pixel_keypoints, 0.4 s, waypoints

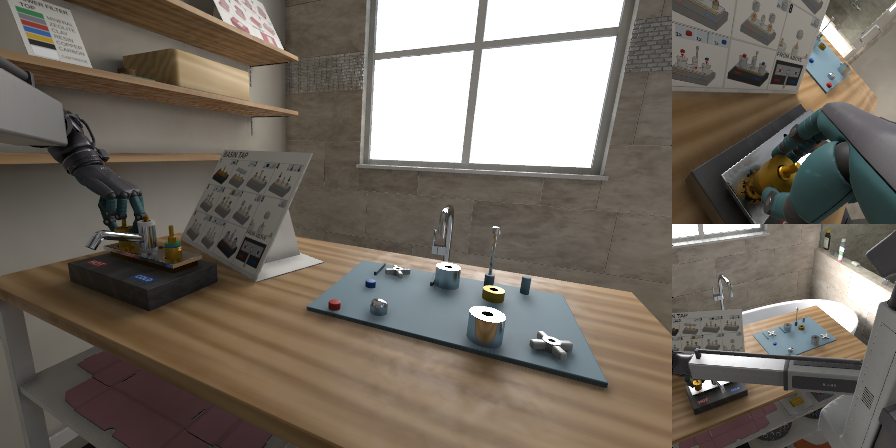R -446 9 691, -2 97 23, 99 5 -11, 30, tips 15 24 121, 24 68 123, 6 70 123, -8 28 64, -17 31 57. Base. Camera 273, 3 -97 -22

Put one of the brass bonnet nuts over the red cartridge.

R283420500278504498303506501t500499500i500501500m500501500r499500500l500500501 B500500500
